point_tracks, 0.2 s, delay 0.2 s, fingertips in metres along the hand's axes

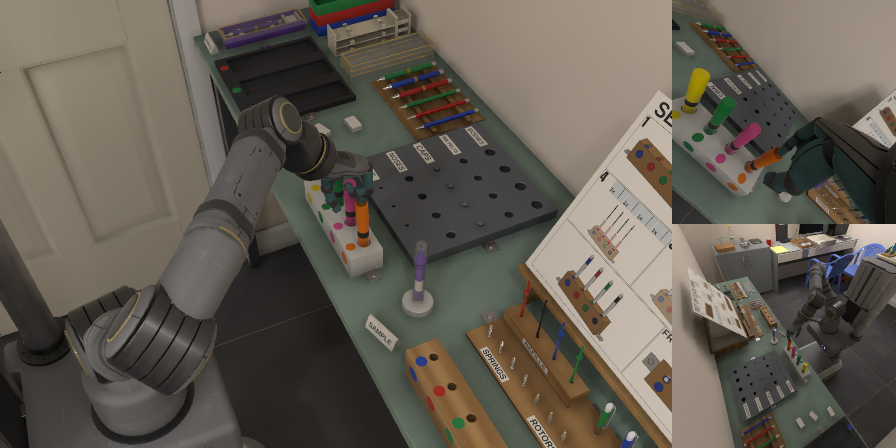R 20 -33 1066, 5 69 72, 92 -31 24, 16, tips 13 19 104, 13 59 105, 6 36 61. Base. Camera 872, -4 -69 -72
0: (345.5, 137.7, 0.979)
1: (337.5, 204.3, 1.062)
2: (359.7, 196.9, 1.070)
3 thumb: (0.013, 0.019, 0.104)
4 index: (0.013, 0.059, 0.105)
5 middle: (0.006, 0.036, 0.061)
base: (0.000, 0.000, 0.000)

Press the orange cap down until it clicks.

0: (346.3, 146.1, 0.989)
1: (337.2, 211.7, 1.071)
2: (359.7, 204.3, 1.080)
4 index: (0.012, 0.059, 0.105)
5 middle: (0.006, 0.036, 0.062)
